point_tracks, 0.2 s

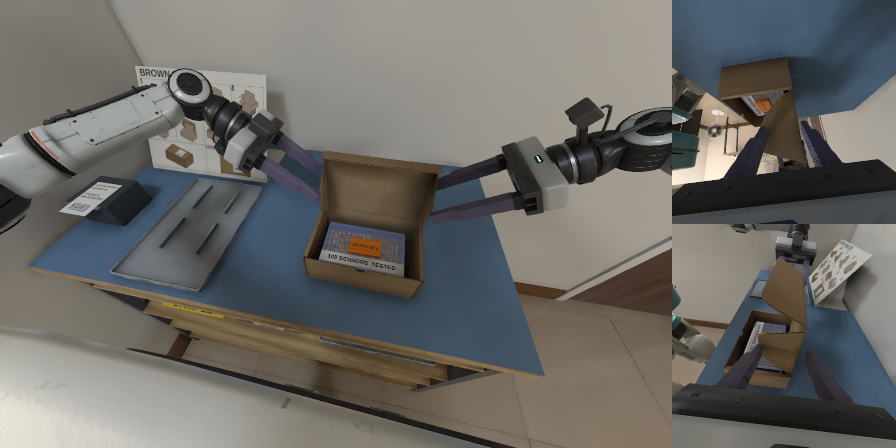R 195 -46 432, -80 23 56, 22 -75 63, 79. L -38 -85 465, 79 51 33, 22 -75 63, 62. Base. Head 12 50. Camera 477, 0 -64 -77
0: (513.5, 177.3, 0.365)
1: (438.1, 217.8, 0.401)
2: (434.7, 182.7, 0.463)
10: (265.1, 145.9, 0.426)
11: (322.0, 170.1, 0.491)
12: (311.1, 195.3, 0.439)
base: (0.000, 0.000, 0.000)
head: (0.210, 0.874)

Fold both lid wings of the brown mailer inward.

0: (497.0, 173.5, 0.372)
1: (424.0, 206.9, 0.418)
2: (423.0, 184.3, 0.460)
10: (278.1, 146.3, 0.426)
11: (332.4, 172.8, 0.485)
12: (325.1, 192.2, 0.445)
